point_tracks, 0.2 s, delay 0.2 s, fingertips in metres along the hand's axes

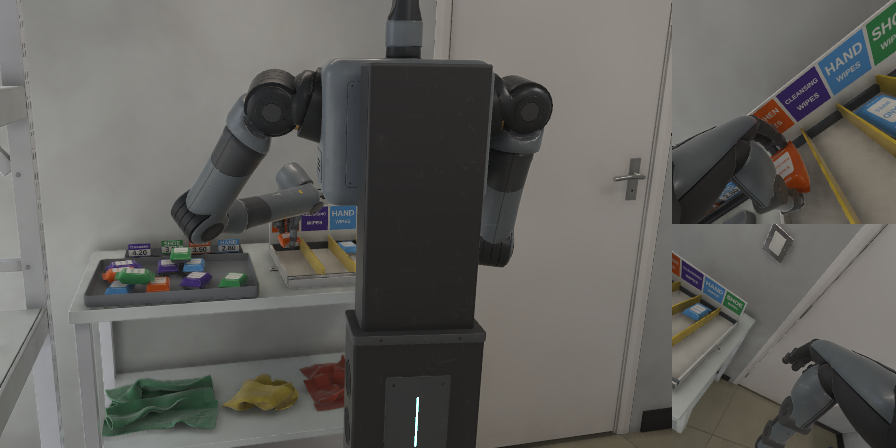R 386 -109 1549, -2 97 24, -10 -24 97, 96, tips 17 -13 122, 29 106 123, 6 107 125, -18 107 121. L -127 36 1705, -4 93 35, 29 35 -89, 58, tips 16 -9 123, 27 -82 125, 6 -84 125, -13 -40 65. Base. Camera 511, 2 -97 -24
0: (495.2, 130.1, 1.520)
1: (499.8, 183.1, 1.493)
2: (483.6, 175.1, 1.605)
3 thumb: (0.017, -0.013, 0.122)
4 index: (0.029, 0.106, 0.123)
5 middle: (0.006, 0.107, 0.125)
6 ring: (-0.018, 0.107, 0.121)
10: (289.1, 194.2, 1.663)
11: (291.6, 241.5, 1.671)
12: (285.3, 231.0, 1.740)
13 thumb: (0.016, -0.009, 0.123)
14 index: (0.027, -0.082, 0.125)
15 middle: (0.006, -0.084, 0.125)
16 ring: (-0.013, -0.040, 0.065)
base: (0.000, 0.000, 0.000)

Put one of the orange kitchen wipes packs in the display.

0: (495.1, 130.2, 1.521)
1: (499.8, 183.2, 1.493)
2: (483.5, 175.1, 1.605)
10: (288.7, 204.4, 1.678)
11: (291.0, 251.0, 1.687)
12: (284.8, 240.7, 1.753)
13 thumb: (0.017, -0.011, 0.124)
14 index: (0.027, -0.080, 0.125)
15 middle: (0.006, -0.083, 0.125)
